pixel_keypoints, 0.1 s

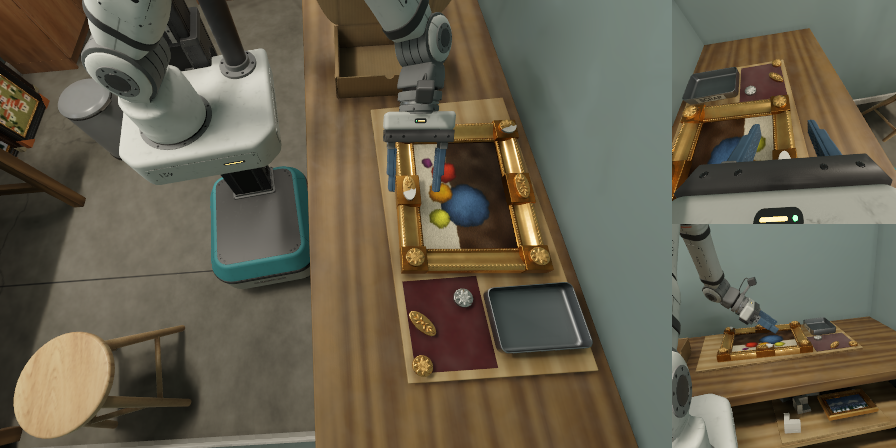R 138 -70 559, 1 96 29, -100 -2 7, 67. Base. Camera 617, -6 -38 -92

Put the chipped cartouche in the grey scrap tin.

R581313520603418520555419517 B510500485
